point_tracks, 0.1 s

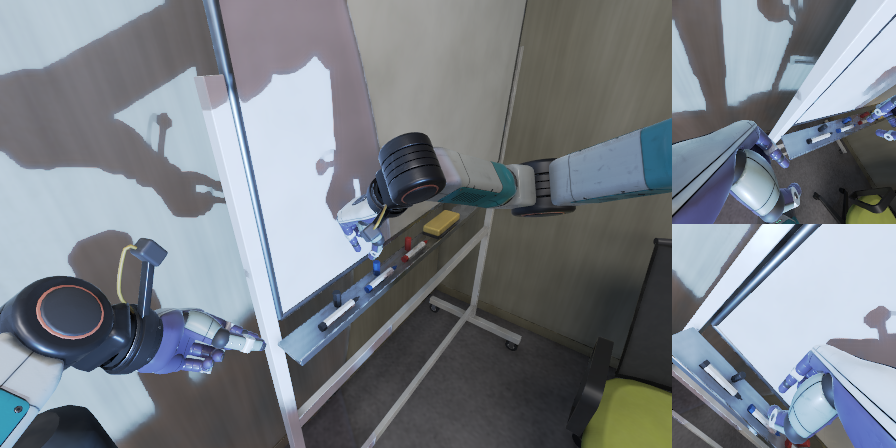R 52 47 578, 22 74 64, -72 -32 62, 6, tips 16 29 121, 16 64 122, 6 36 86, -9 31 77, -18 32 70. L -114 158 419, 86 36 36, 43 -13 -89, 10, tips 16 -26 121, 16 -66 123, 7 -36 86, -9 -31 78, -18 -32 70. Camera 1419, -7 -88 -47
0: (351.3, 197.7, 0.501)
1: (368.5, 251.0, 0.570)
2: (357.7, 245.8, 0.586)
3: (0.016, 0.029, 0.121)
4: (0.016, 0.064, 0.122)
5: (0.006, 0.036, 0.086)
6: (-0.009, 0.031, 0.077)
7: (-0.018, 0.032, 0.070)
10: (156.2, 317.4, 0.376)
11: (252.9, 341.8, 0.406)
12: (248.7, 337.4, 0.432)
13: (0.016, -0.026, 0.121)
14: (0.016, -0.066, 0.123)
15: (0.007, -0.036, 0.086)
16: (-0.009, -0.031, 0.078)
17: (-0.018, -0.032, 0.070)

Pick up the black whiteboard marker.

0: (338.5, 213.8, 0.498)
1: (357.3, 265.6, 0.567)
2: (346.2, 259.7, 0.583)
3: (0.015, 0.028, 0.122)
4: (0.015, 0.067, 0.123)
5: (0.006, 0.036, 0.087)
6: (-0.009, 0.031, 0.078)
10: (155.8, 320.9, 0.376)
11: (253.0, 344.5, 0.405)
12: (248.4, 339.4, 0.435)
13: (0.015, -0.025, 0.122)
14: (0.015, -0.070, 0.123)
15: (0.006, -0.036, 0.087)
17: (-0.018, -0.033, 0.071)
